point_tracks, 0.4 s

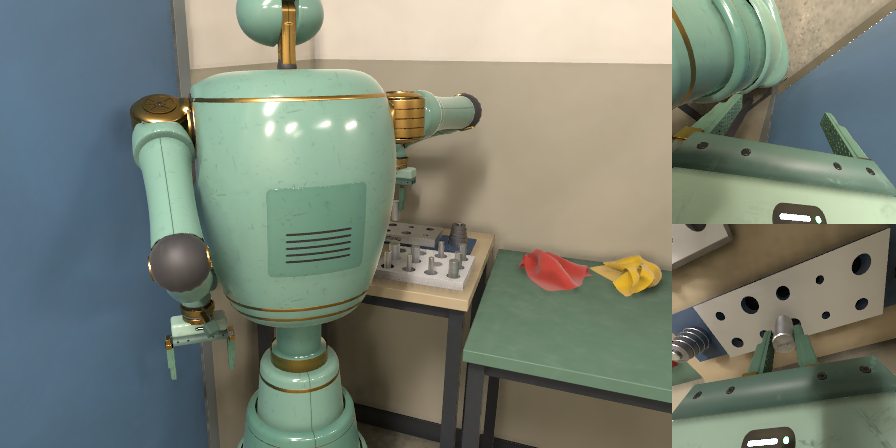R 185 -58 1747, 0 95 30, -88 -14 45, 27. L -286 309 1208, 0 95 31, -95 10 -29, 110. Base. Camera 1448, 0 -95 -31
0: (395.8, 166.5, 1.711)
1: (401.7, 205.4, 1.736)
2: (387.5, 203.5, 1.758)
10: (197.5, 316.4, 1.171)
11: (170.5, 371.9, 1.190)
12: (232.2, 361.5, 1.227)
base: (0.000, 0.000, 0.000)

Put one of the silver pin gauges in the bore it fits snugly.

0: (393.0, 170.4, 1.737)
1: (394.9, 208.1, 1.770)
2: (389.0, 207.2, 1.779)
10: (197.4, 316.6, 1.171)
11: (170.4, 372.1, 1.189)
12: (232.2, 361.7, 1.227)
